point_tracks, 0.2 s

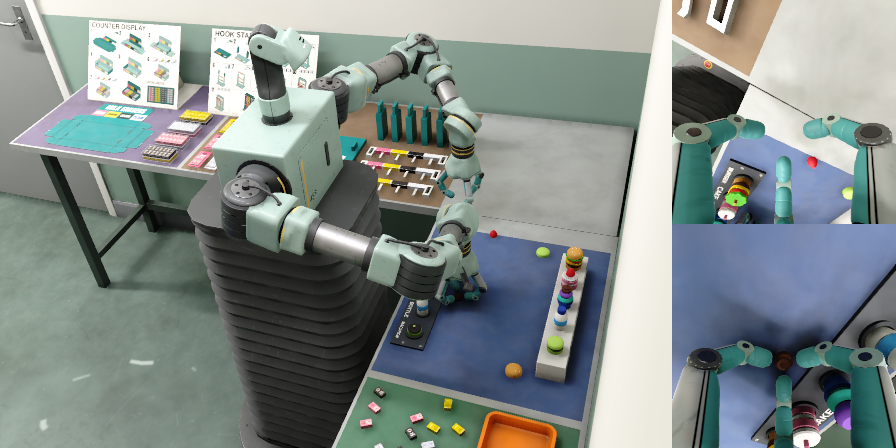R 298 177 1740, 11 77 62, -92 -16 36, 29, tips 0 -23 132, 20 12 131, -19 11 131. L 346 -69 1945, 11 77 63, 79 -45 42, 46, tips 0 31 133, 27 -15 133, -27 -16 133. Base. Camera 1262, -11 -77 -62
0: (456.9, 259.0, 1.665)
1: (467.2, 297.5, 1.731)
2: (447.4, 293.6, 1.749)
3: (0.000, -0.023, 0.132)
4: (0.020, 0.012, 0.131)
5: (-0.019, 0.011, 0.131)
10: (461.8, 161.3, 1.870)
11: (470.4, 192.4, 1.959)
12: (453.2, 203.0, 1.931)
13: (0.000, 0.031, 0.133)
14: (0.027, -0.015, 0.133)
15: (-0.027, -0.016, 0.133)
base: (0.000, 0.000, 0.000)

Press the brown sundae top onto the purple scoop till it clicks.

0: (457.0, 259.5, 1.666)
1: (466.1, 297.7, 1.733)
2: (448.6, 294.2, 1.749)
3: (0.000, -0.022, 0.132)
4: (0.019, 0.010, 0.131)
5: (-0.017, 0.010, 0.131)
10: (461.8, 161.3, 1.870)
11: (470.3, 192.4, 1.959)
12: (453.2, 203.0, 1.931)
15: (-0.026, -0.015, 0.133)
